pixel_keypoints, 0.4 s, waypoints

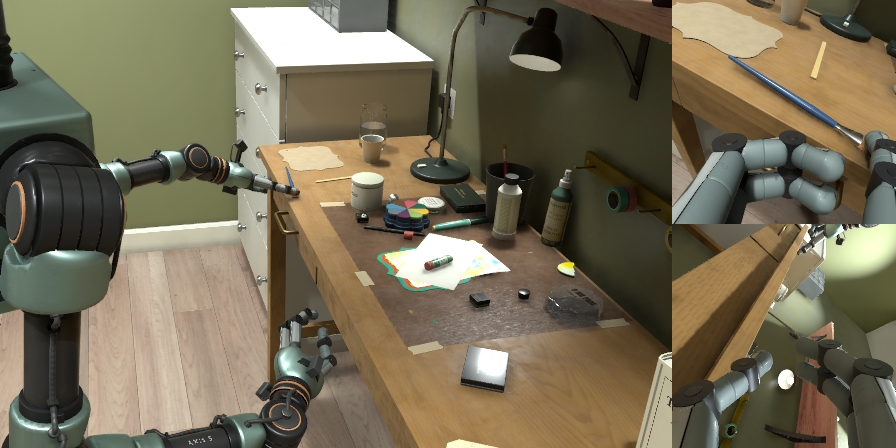R -35 172 1324, 20 -52 83, -66 -70 -28, 19, tips 0 -18 146, 12 17 147, -12 17 147. L -146 -86 1884, 73 20 65, 63 15 -76, 39, tips 0 78 144, 12 22 97, -12 22 97. Camera 741, 4 -90 -43

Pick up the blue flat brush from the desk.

R461727500t500500499i500500500m500500500 L402443469451463472438458470t500500499i500500500m500500500
